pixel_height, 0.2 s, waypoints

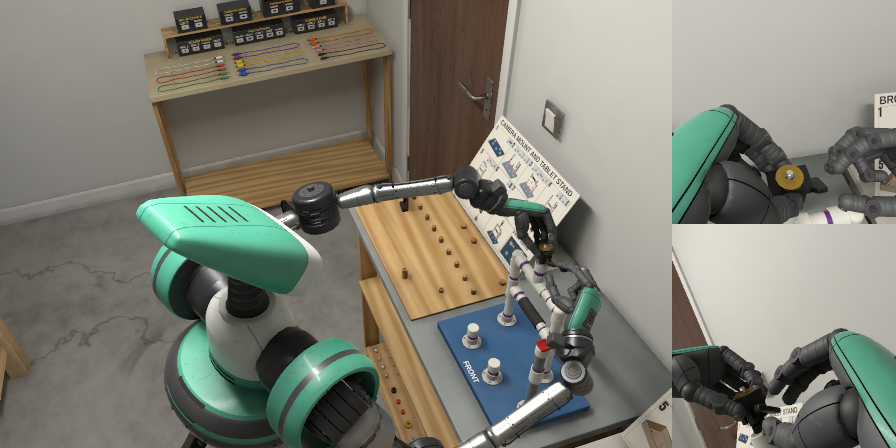R 395 954 882, -31 7 95, 77 -57 29, 18, tips 15 30 124, 24 63 126, 6 63 125, -10 40 65, -22 39 59. L 379 939 941, 31 76 -57, -93 11 -35, 15, tips 13 -32 124, 16 -61 125, 2 -62 125, -13 -54 121, -28 -57 109. Base. Camera 1298, -5 66 75, 100 7 0

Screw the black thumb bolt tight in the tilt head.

R556273344514500442501t500500500m500500500r500500500l500500500 L543249356500500500486t503465485i503523490m502511495r500500500l500499500 B500500500
